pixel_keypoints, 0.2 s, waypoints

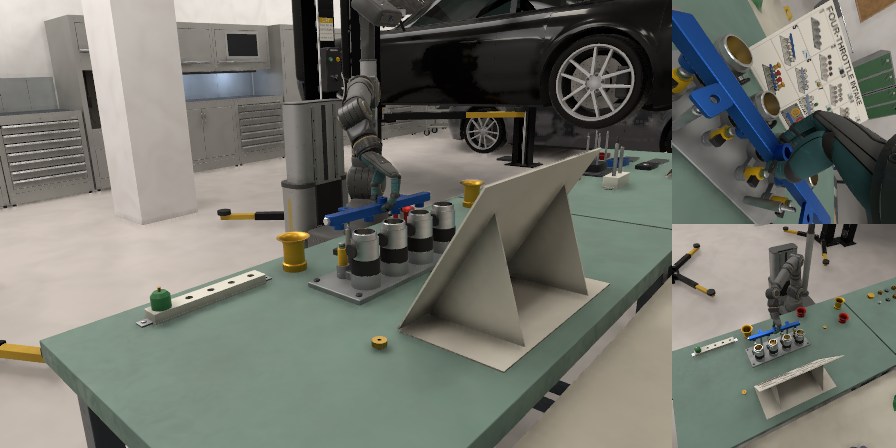R 101 -41 1144, -14 99 8, 72 16 -68, 17, tips 13 23 105, 18 52 106, 4 53 106. Base. Camera 419, -4 -96 -28

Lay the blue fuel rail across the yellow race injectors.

R554390499542471496551473504t501512497i500491498m500496499 B500500500
